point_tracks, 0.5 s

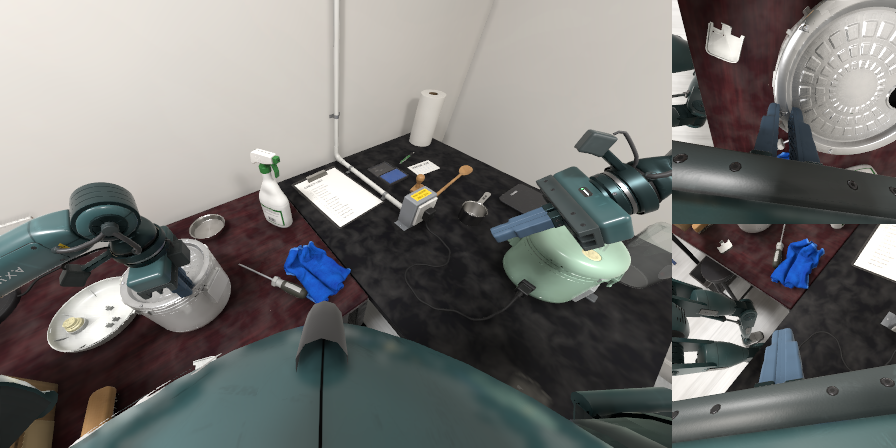R 274 15 370, -70 42 58, 12 -73 68, 0. L -302 125 446, -1 68 74, -41 -67 61, 12. Base. Head -2 47. Camera 578, 0 -68 -74
0: (601.4, 196.9, 0.301)
1: (502.9, 236.8, 0.363)
2: (498.4, 227.7, 0.377)
10: (146.7, 250.4, 0.358)
11: (183.5, 279.1, 0.456)
12: (183.4, 292.7, 0.437)
base: (0.000, 0.000, 0.000)
head: (-0.044, 0.827)

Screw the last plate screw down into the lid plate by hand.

0: (601.4, 196.9, 0.301)
1: (503.3, 237.5, 0.362)
2: (498.0, 227.0, 0.378)
10: (146.2, 251.0, 0.357)
11: (182.9, 282.1, 0.452)
12: (183.4, 290.4, 0.440)
